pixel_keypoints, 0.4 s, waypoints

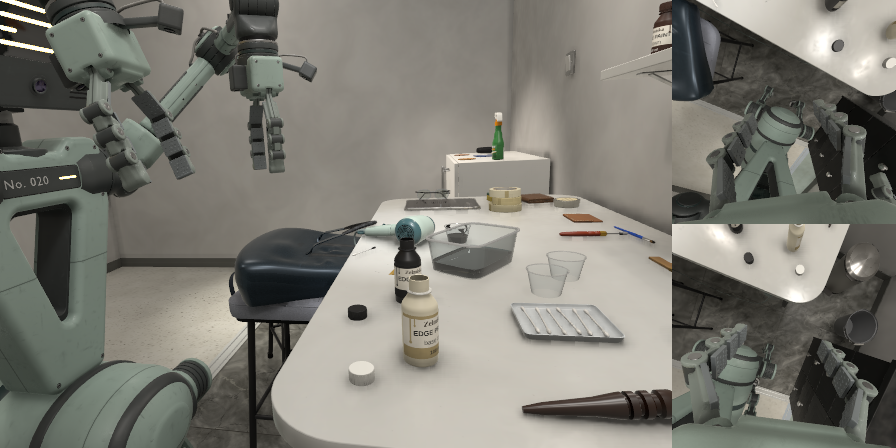R -189 -54 452, 39 91 17, -5 21 -98, 102. L -115 -102 689, 5 98 21, 44 17 -88, 84. Camera 267, -6 -98 -21

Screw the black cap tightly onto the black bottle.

R318383521405486522393517549 L469346423497465465453464388
